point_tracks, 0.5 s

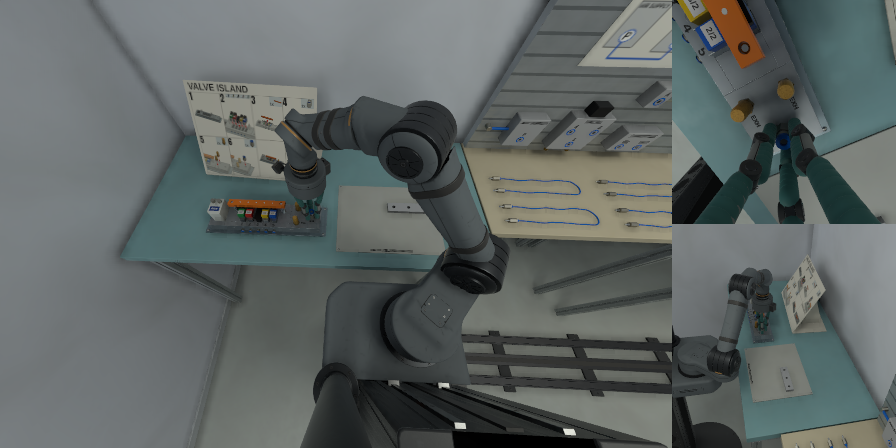R -76 -33 705, 0 49 87, -24 -84 48, 18. Base. Camera 645, 0 -49 -87
0: (306.9, 188.5, 0.601)
1: (312.0, 217.5, 0.696)
2: (309.8, 207.6, 0.714)
base: (0.000, 0.000, 0.000)

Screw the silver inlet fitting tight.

0: (307.0, 188.1, 0.599)
1: (308.5, 215.5, 0.697)
2: (313.5, 208.8, 0.710)
